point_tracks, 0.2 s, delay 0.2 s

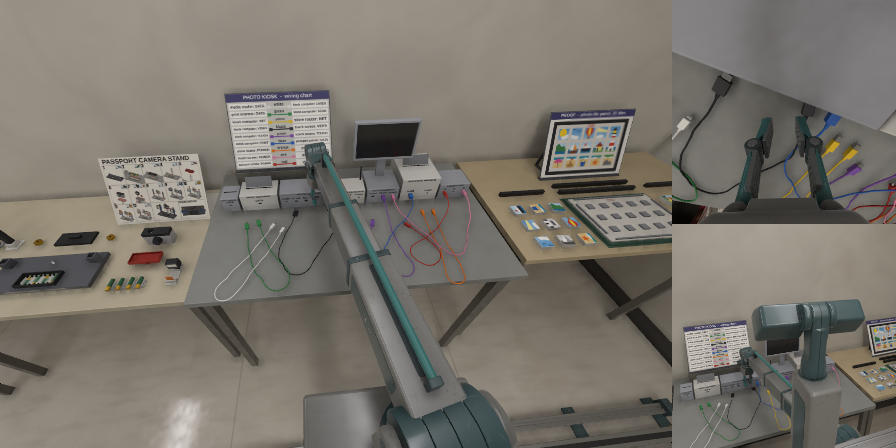R -71 -101 1094, 0 66 75, 87 -37 32, 29. Base. Camera 1659, 0 -68 -73
0: (316.5, 176.3, 1.004)
1: (312.8, 201.0, 1.087)
2: (323.2, 197.0, 1.102)
base: (0.000, 0.000, 0.000)

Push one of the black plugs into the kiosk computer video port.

0: (319.0, 177.3, 1.008)
1: (318.0, 200.5, 1.099)
2: (329.4, 197.9, 1.101)
